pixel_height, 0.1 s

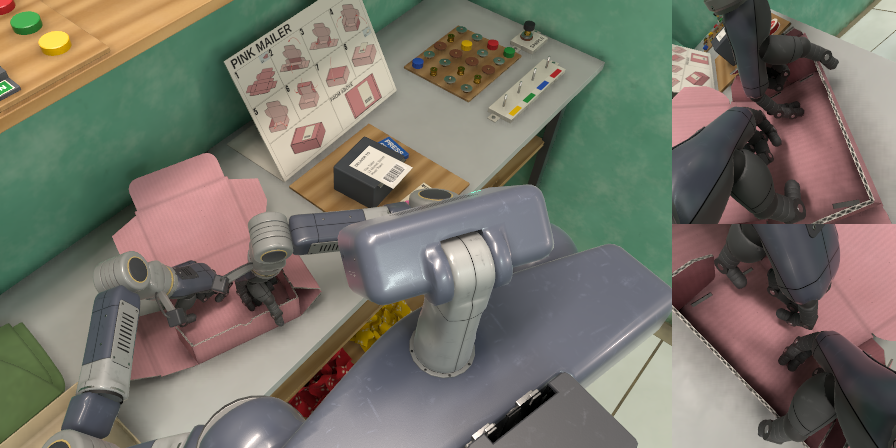R -142 1087 673, 25 93 -28, -63 38 67, 69, tips 15 0 124, 23 84 125, 6 84 125, -10 40 64, -21 39 58. L -252 1083 673, 1 100 0, -74 0 -67, 30, tips 18 -14 108, 16 -75 110, 6 -43 74, -10 -40 66, -22 -39 60. Base. Camera 1117, 0 78 63, 100 1 0

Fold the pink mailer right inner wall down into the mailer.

R267314016498500496485t500507501i500501500m500501500r500500497l500500499 L195299074495508495497t498496499i500500498m500500500r500500500l500500499 B500500500
